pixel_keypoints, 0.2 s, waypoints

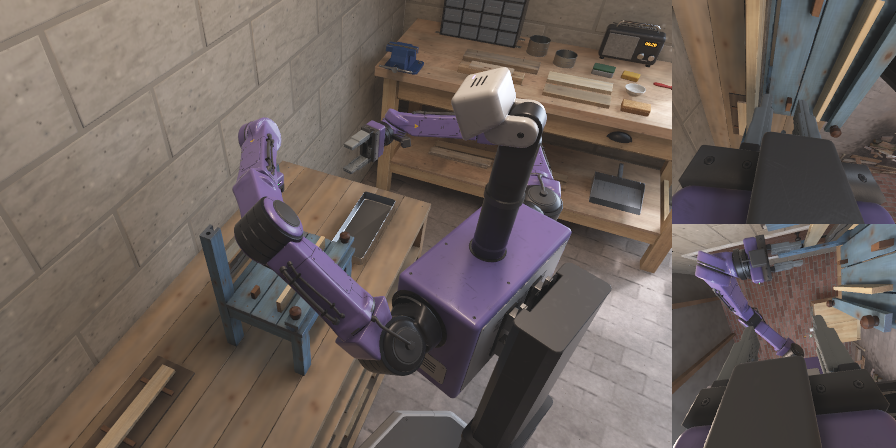R 38 -175 1321, -64 53 -56, 0 72 69, 66. L -178 -20 1222, -6 80 59, 91 29 -30, 28. Base. Camera 1196, 0 -72 -69

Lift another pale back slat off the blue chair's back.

R540370500 L414423496419496480402488480 B500500500
